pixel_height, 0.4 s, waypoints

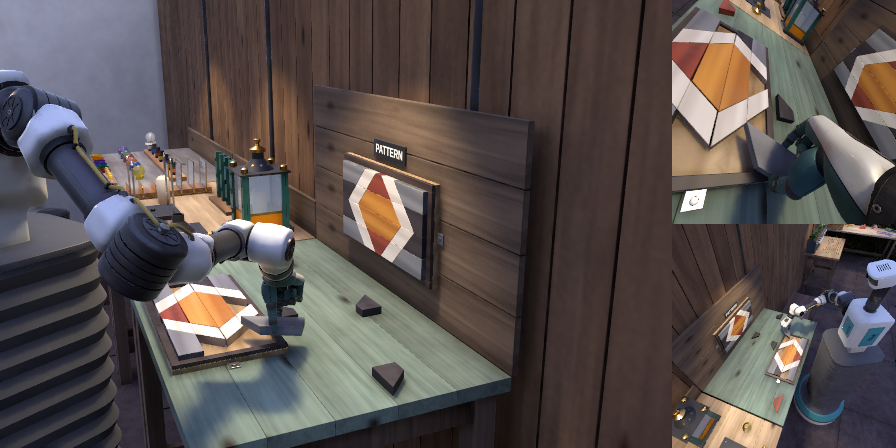R -127 556 1269, -1 100 2, 8 -2 100, 29, tips 15 16 124, 15 74 125, 7 45 63, -10 42 56, -22 41 51. Base. Camera 622, 0 27 96, 100 1 0

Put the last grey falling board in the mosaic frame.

R271312067500563499485t501523496i503478495m500500500r500500500l501499500
